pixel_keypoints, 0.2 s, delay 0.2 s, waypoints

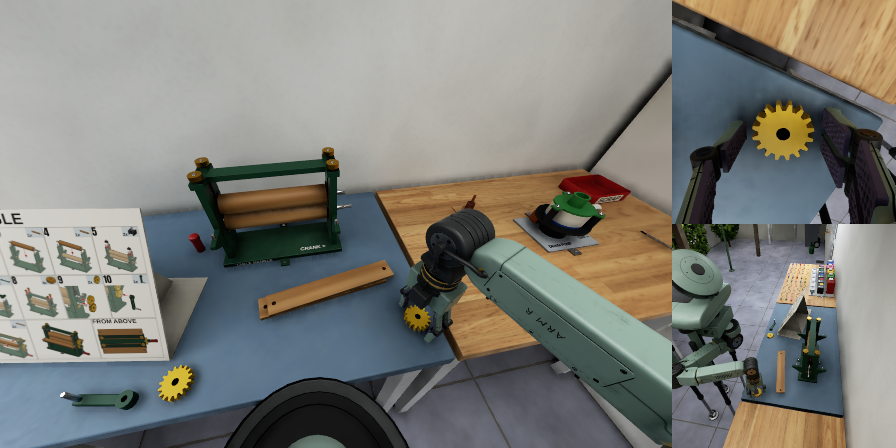R 179 199 509, 0 73 68, 56 56 -61, 70. Base. Camera 513, 0 -73 -68

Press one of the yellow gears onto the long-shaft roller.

R597589500574624471588646530 B500499500
